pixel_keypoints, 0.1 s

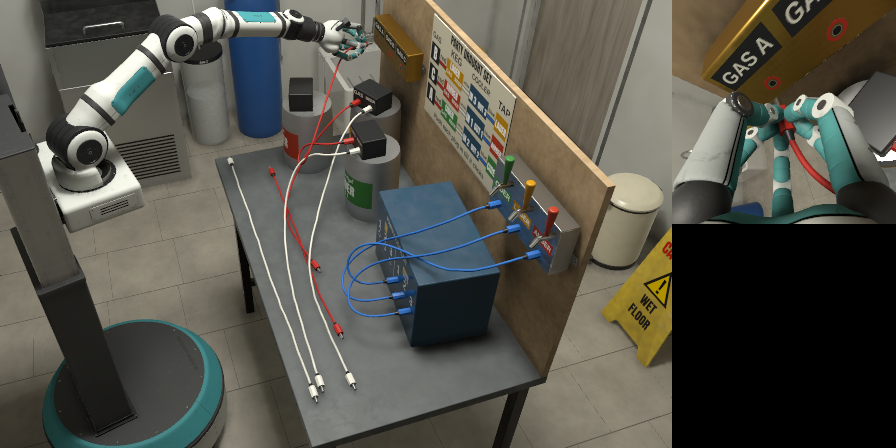R 80 -563 2161, 85 9 52, -42 71 57, 13, tips 0 -13 142, 13 -5 141, 11 11 142, -11 10 142, -12 -4 140. Base. Camera 1452, 0 -74 -68

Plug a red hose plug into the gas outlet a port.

R493218500528226501524236499t500520485i471509475m479475474r521476475l527509477 B500500500
